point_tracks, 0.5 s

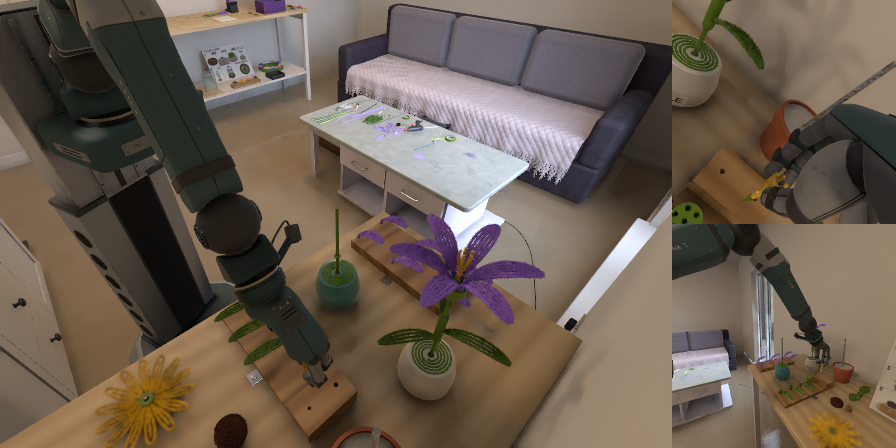R -42 203 499, 1 75 66, 67 49 -56, 7, tips 15 36 124, 24 58 125, 6 58 125. Base. Camera 1443, -1 -75 -66
0: (299.7, 315.6, 0.420)
1: (300.3, 356.1, 0.507)
2: (312.0, 369.7, 0.491)
3: (0.015, 0.036, 0.124)
4: (0.024, 0.058, 0.125)
5: (0.006, 0.058, 0.125)
base: (0.000, 0.000, 0.000)

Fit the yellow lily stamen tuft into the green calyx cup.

0: (304.0, 290.5, 0.447)
1: (305.3, 334.4, 0.532)
2: (313.8, 343.0, 0.521)
3: (0.016, 0.041, 0.122)
4: (0.024, 0.055, 0.124)
5: (0.006, 0.056, 0.124)
